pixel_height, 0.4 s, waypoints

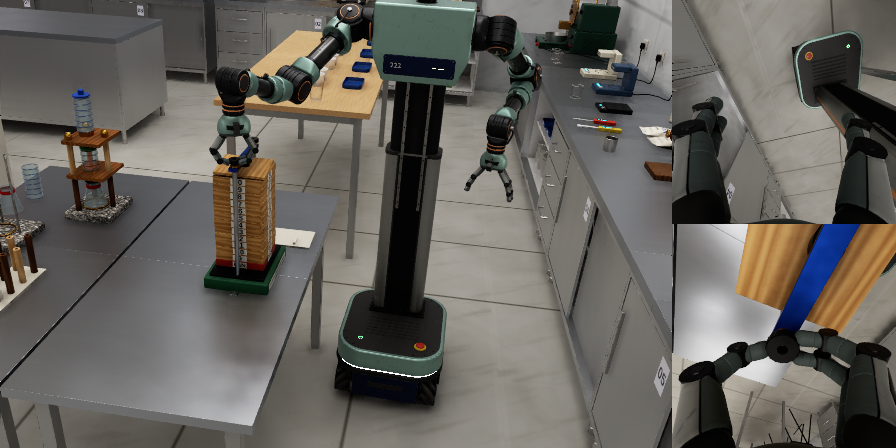R -252 678 1675, 0 100 0, 94 0 33, 21, tips 0 -22 130, 12 18 129, -12 15 130. L 563 878 2016, 0 100 0, -89 0 46, 126, tips 0 75 145, 12 -74 147, -12 -74 147. Base. Camera 1085, 2 45 89, 100 -4 0

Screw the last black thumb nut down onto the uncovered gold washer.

R234167397500500500485t500506497i500492496m500496498 L488191207
